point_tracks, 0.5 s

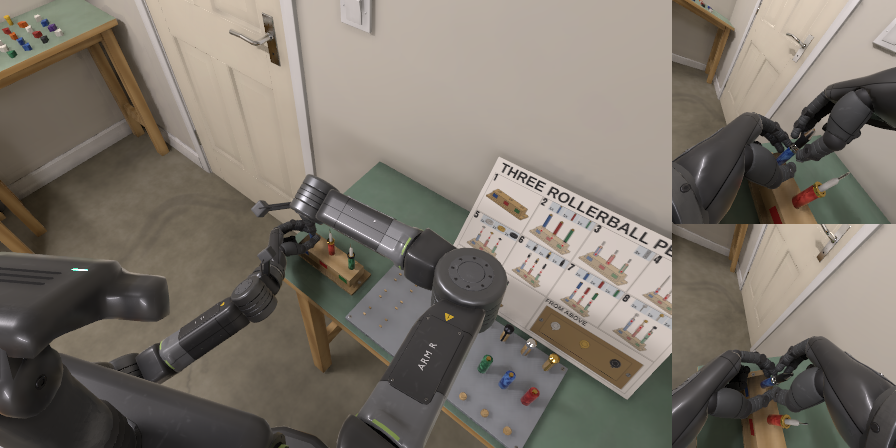R -55 -3 983, 5 61 79, -13 -78 61, 23, tips 15 28 125, 24 65 126, 6 66 126, -10 41 65, -21 39 59. L -59 22 1011, 81 -25 53, 55 64 -53, 22, tips 15 -29 124, 24 -65 125, 6 -66 126, -10 -40 62, -21 -39 57. Base. Camera 868, -5 -61 -79
0: (304.8, 185.8, 0.889)
1: (311.5, 229.3, 0.970)
2: (309.6, 214.6, 0.996)
3: (0.015, 0.028, 0.125)
4: (0.024, 0.065, 0.126)
5: (0.006, 0.066, 0.126)
6: (-0.010, 0.041, 0.065)
7: (-0.021, 0.039, 0.059)
10: (263.6, 247.0, 0.947)
11: (314.5, 238.3, 1.000)
12: (305.2, 226.6, 1.022)
13: (0.015, -0.029, 0.124)
14: (0.024, -0.065, 0.125)
15: (0.006, -0.066, 0.126)
16: (-0.010, -0.040, 0.062)
17: (-0.021, -0.039, 0.057)
base: (0.000, 0.000, 0.000)

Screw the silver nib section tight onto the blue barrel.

0: (305.3, 185.2, 0.888)
1: (315.7, 227.3, 0.972)
2: (305.9, 215.1, 0.994)
3: (0.014, 0.028, 0.124)
4: (0.024, 0.066, 0.126)
6: (-0.010, 0.040, 0.066)
7: (-0.021, 0.040, 0.059)
10: (263.7, 247.2, 0.948)
11: (314.6, 238.5, 1.000)
12: (305.2, 226.8, 1.023)
13: (0.015, -0.028, 0.124)
16: (-0.010, -0.040, 0.065)
17: (-0.022, -0.039, 0.059)
